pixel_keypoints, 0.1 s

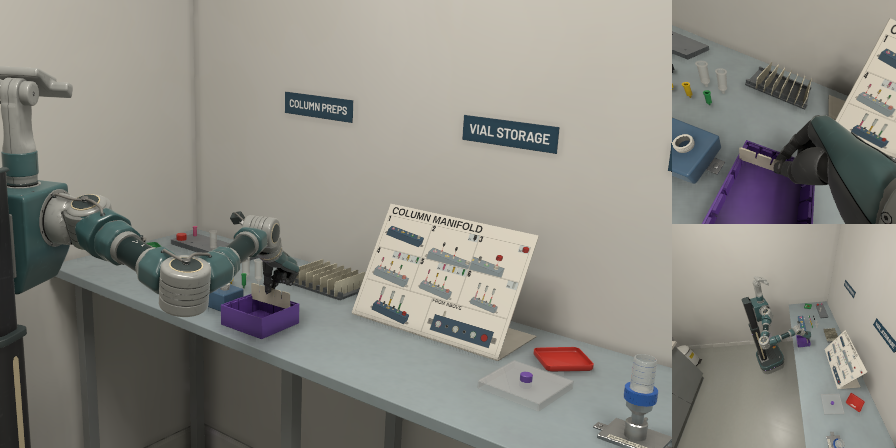R -162 156 2077, -27 85 46, 68 -17 72, 0, tips 15 43 125, 16 55 126, 6 44 67, -10 41 60, -21 40 54. Base. Camera 1633, 3 -96 -27

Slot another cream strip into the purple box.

R447539500431600501437597501t501507498i501492497m500500500r500500500l500500500 B500500500
